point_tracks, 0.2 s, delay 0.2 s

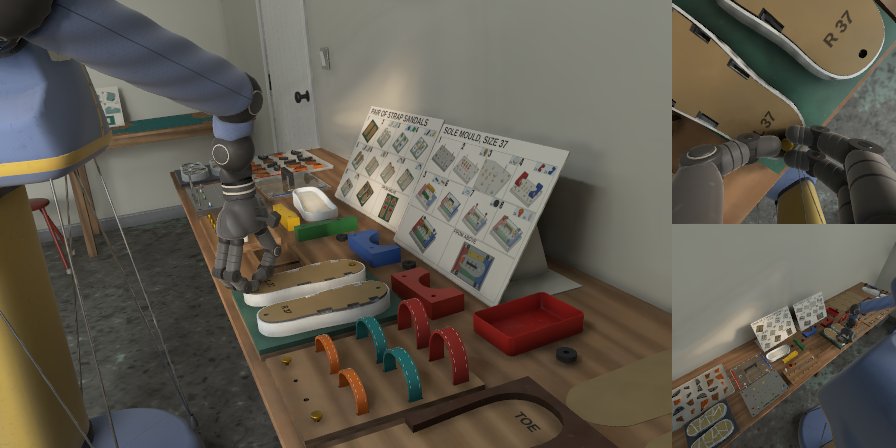R -159 118 1107, 9 95 31, -59 30 -75, 3, tips 0 -15 159, 15 11 160, -15 11 160. Base. Camera 474, -9 -94 -32
0: (243.4, 225.5, 1.070)
1: (256.4, 282.3, 1.116)
2: (247.9, 286.9, 1.098)
3: (0.000, -0.015, 0.159)
4: (0.015, 0.011, 0.160)
5: (-0.015, 0.011, 0.160)
base: (0.000, 0.000, 0.000)

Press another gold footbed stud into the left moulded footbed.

0: (243.4, 225.4, 1.070)
1: (259.1, 280.7, 1.121)
2: (245.1, 288.4, 1.093)
3: (0.000, -0.021, 0.159)
4: (0.015, 0.021, 0.161)
5: (-0.015, 0.020, 0.160)
